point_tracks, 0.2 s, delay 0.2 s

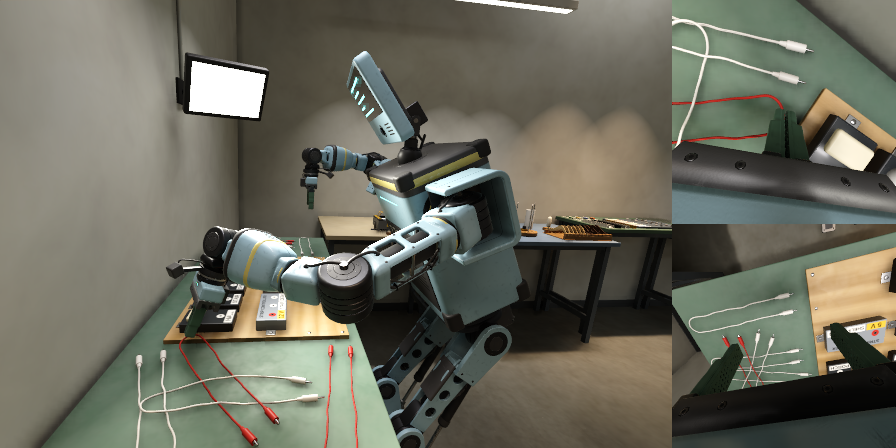R -114 -87 1444, -5 98 21, 14 21 -97, 110. L -324 237 734, -37 93 2, -49 -22 84, 2. Base. Camera 443, 5 -98 -21
0: (310.0, 175.7, 1.419)
1: (308.2, 201.0, 1.507)
2: (310.1, 205.7, 1.381)
10: (209.7, 279.6, 0.731)
11: (189.4, 326.9, 0.743)
12: (190.6, 331.7, 0.725)
base: (0.000, 0.000, 0.000)

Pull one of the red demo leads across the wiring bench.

0: (310.1, 175.8, 1.419)
1: (308.2, 201.1, 1.507)
2: (310.1, 205.7, 1.381)
10: (196.2, 226.3, 0.750)
11: (177.2, 273.5, 0.761)
12: (177.9, 276.5, 0.744)
